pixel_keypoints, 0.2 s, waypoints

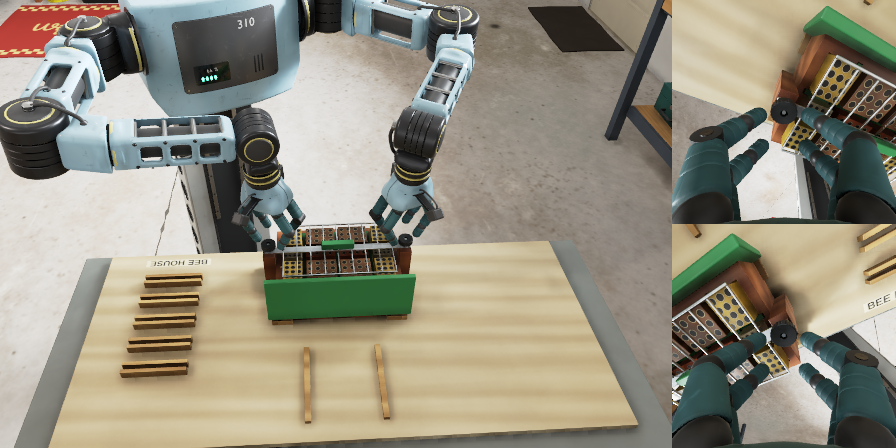R -114 16 1003, 4 68 74, -91 -28 31, 32, tips 18 -25 131, 19 24 131, -19 24 131, -19 -24 131. L 118 8 1013, -5 67 74, -90 30 -33, 33, tips 19 24 131, 19 -24 131, -19 -24 131, -19 24 131. Base. Camera 1681, 0 -74 -67

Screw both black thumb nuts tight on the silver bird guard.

R426440500447508513416513490t500500500i500499500m500500500r500501500 L572436499552523485565495505t500500500i500500500m500500500r500499500 B500500500
